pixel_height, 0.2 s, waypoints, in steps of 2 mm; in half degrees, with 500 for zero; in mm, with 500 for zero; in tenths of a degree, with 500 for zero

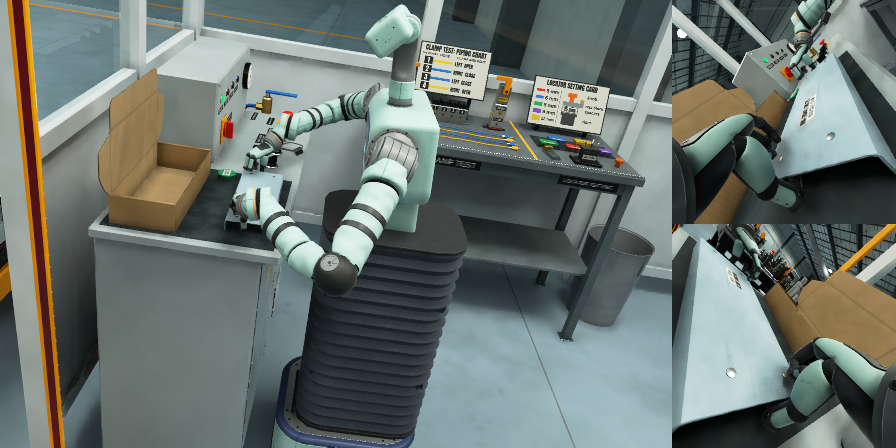R -150 757 1684, -22 95 -22, -69 -31 -66, 9, tips 13 13 91, 17 35 54, 5 34 54. L -146 753 1398, -18 92 34, 44 38 -81, 31, tips 13 -9 91, 13 -70 92, 5 -37 62. Base. Camera 1676, 7 46 88, 99 -15 0

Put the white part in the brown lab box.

R249175462500500500501i501501499m500500500 L237216463496500497501t500500500i500500500m500500500 B500500500
